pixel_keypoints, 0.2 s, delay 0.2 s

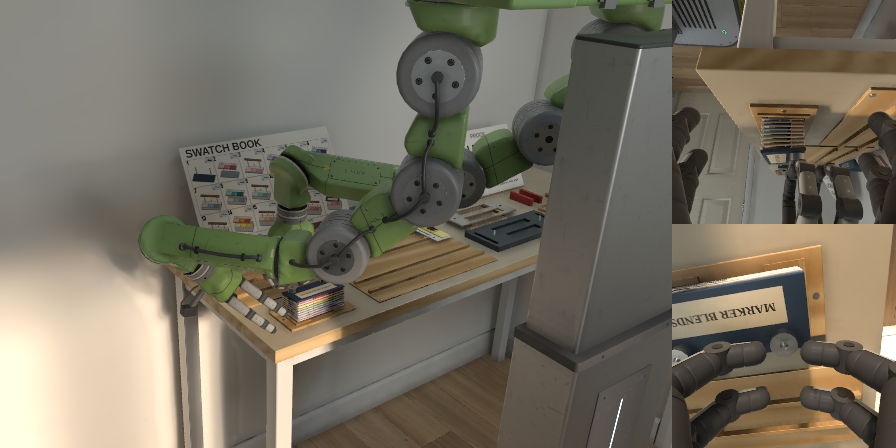R -98 122 1383, -7 89 44, -86 16 -48, 22, tips 19 -19 131, 18 19 131, -18 19 130, -18 -19 131. L -155 154 1297, 54 50 68, -60 -33 73, 126, tips 18 72 147, 18 -72 147, -18 -71 147, -18 71 147. Base. Camera 711, 4 -92 -39

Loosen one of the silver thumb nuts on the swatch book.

R454511502462586501443592502t500500500i500500500m500500500r500500500 L379575500t500500500i500500500m500500500r500500500 B500500500
